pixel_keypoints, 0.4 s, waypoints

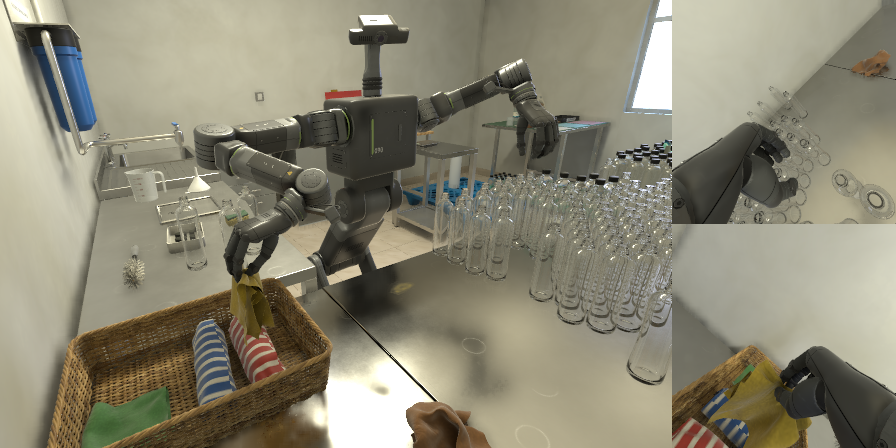R -177 98 693, -34 93 12, -71 -17 -69, 0, tips 18 45 122, 20 60 126, 4 56 126, -12 51 122, -27 53 109. L 529 -196 977, 4 92 38, -33 -35 88, 31, tips 15 -24 124, 21 -70 125, 4 -70 125, -12 -71 121, -27 -72 110. Base. Camera 604, -4 -92 -38

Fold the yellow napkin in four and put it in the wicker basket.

R397499510377581506367579508t501522489i499481492m500492495r500500500l500500500 L698323500683390504700394496t500500500i500501500r500500500l500500500
